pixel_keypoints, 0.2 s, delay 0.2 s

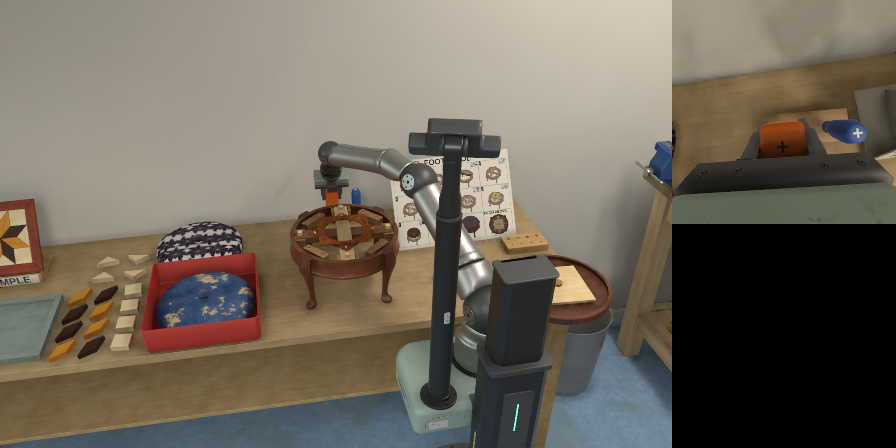R -15 -97 2119, 1 54 84, 100 -8 4, 42. Base. Camera 1224, -5 -84 -53

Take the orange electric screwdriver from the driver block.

R493406488487440489502439489
